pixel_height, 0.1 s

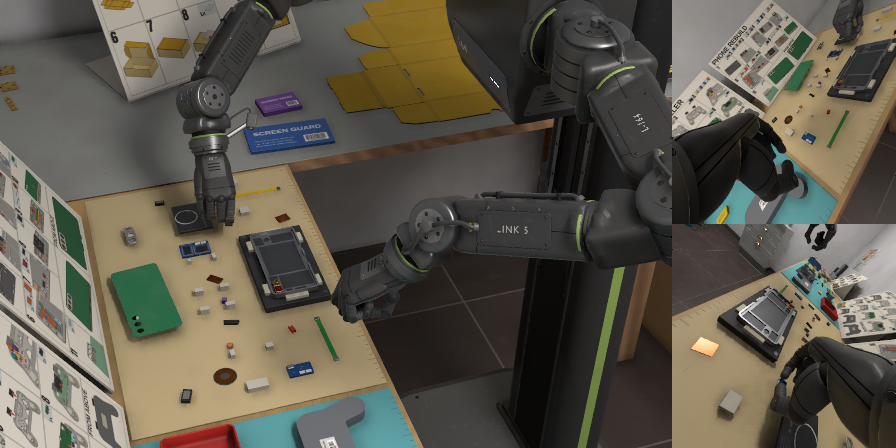R -183 1062 1384, 0 100 0, 22 0 -98, 2, tips 15 28 91, 16 48 93, 6 37 59, -9 35 52, -18 34 47. L 36 959 1035, 0 100 0, 100 0 -9, 4, tips 14 -27 91, 15 -51 92, 5 -36 62, -8 -34 55, -18 -33 50. Base. Camera 1084, 0 61 79, 100 0 0

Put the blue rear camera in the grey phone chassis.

R229217036499512502498t501504499i501497498m500500500r500500500l500500500 L363317125500500500499t500500500i500501500m500500500r500500500l500500500 B500500500
